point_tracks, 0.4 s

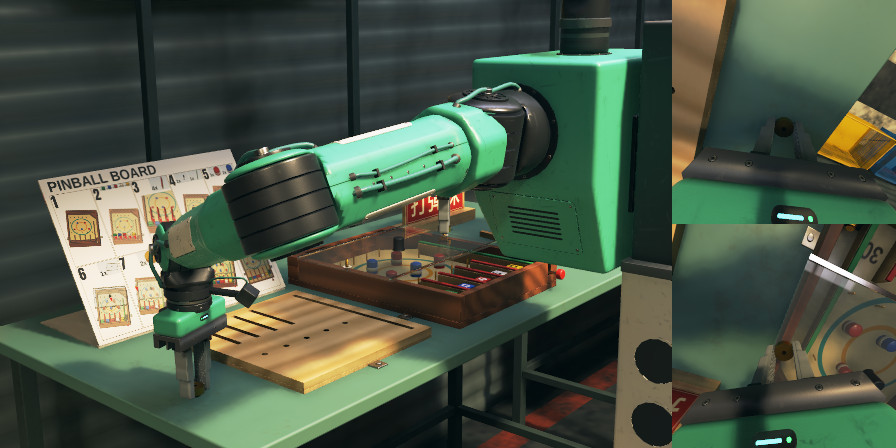R 229 4 1934, 3 97 23, -19 23 -95, 25. L -202 231 1313, 2 97 24, -47 22 -85, 27. Base. Camera 519, -2 -97 -23
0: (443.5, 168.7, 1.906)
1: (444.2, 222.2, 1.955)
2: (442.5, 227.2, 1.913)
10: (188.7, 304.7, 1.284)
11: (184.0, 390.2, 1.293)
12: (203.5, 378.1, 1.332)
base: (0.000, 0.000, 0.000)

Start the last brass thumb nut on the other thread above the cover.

0: (443.6, 168.6, 1.906)
1: (443.9, 223.4, 1.944)
2: (443.1, 225.7, 1.924)
10: (195.8, 277.9, 1.293)
11: (196.9, 359.8, 1.313)
12: (204.9, 354.8, 1.331)
